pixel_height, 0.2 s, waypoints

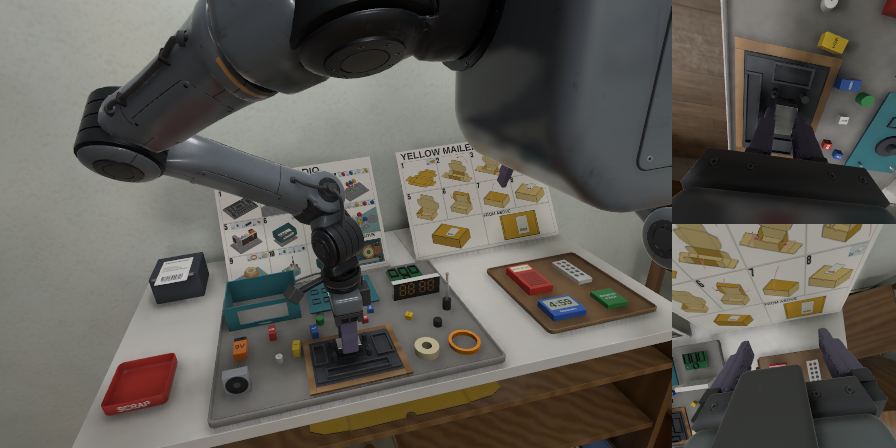R 420 343 909, -8 91 41, 98 0 18, 94. L -29 504 572, 0 100 0, -18 0 98, 27. Base. Camera 557, -4 42 91, 99 10 0

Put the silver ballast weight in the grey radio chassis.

R522176214 L348340048500500500473 B500500500
